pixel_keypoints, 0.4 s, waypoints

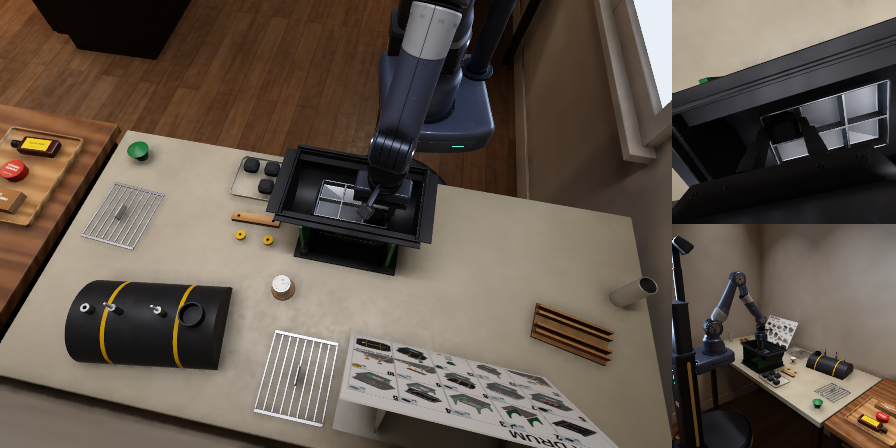R 93 -24 865, -2 46 89, -98 -20 8, 44. Base. Camera 1630, 1 -47 -88

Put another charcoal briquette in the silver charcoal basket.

R543403429551459437521450438 B500500500
